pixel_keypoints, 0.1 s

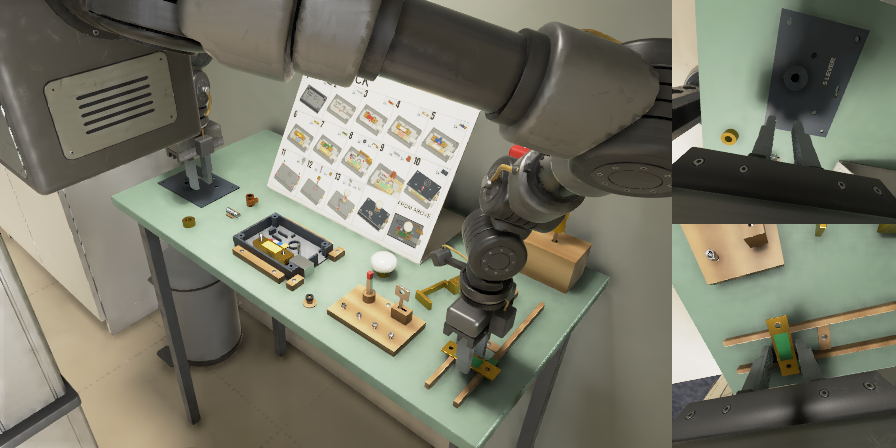R 201 195 828, 0 82 57, 67 -43 61, 33. L -292 -94 1208, 0 82 57, 67 -42 60, 24. Base. Camera 659, 0 -82 -57

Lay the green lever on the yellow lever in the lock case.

R645604500630700512636688488 L357358500 B500500500
